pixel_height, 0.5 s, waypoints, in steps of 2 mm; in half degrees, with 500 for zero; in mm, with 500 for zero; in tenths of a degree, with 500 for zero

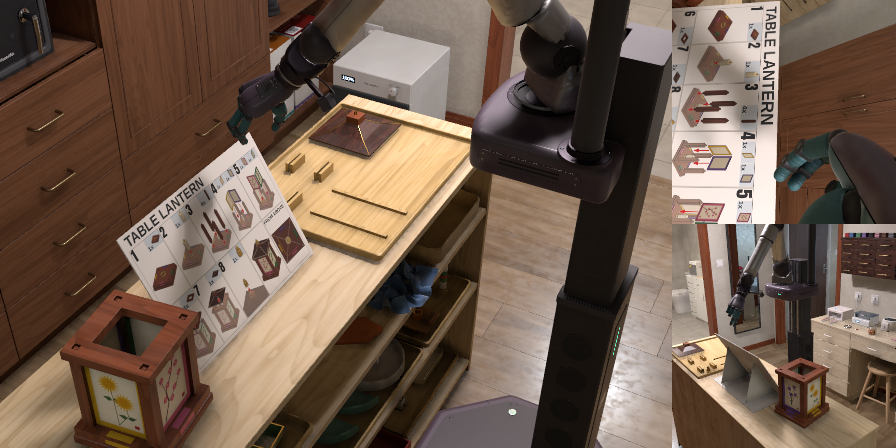R -150 966 1593, -13 90 41, -91 6 -42, 53, tips 15 13 124, 24 81 126, 6 81 126, -10 40 66, -21 39 60. Base. Camera 2148, 0 60 80, 100 0 0

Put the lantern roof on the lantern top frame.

R301091578508551501499t500500500i500500500m500501500r500500500l500499500 B500500500
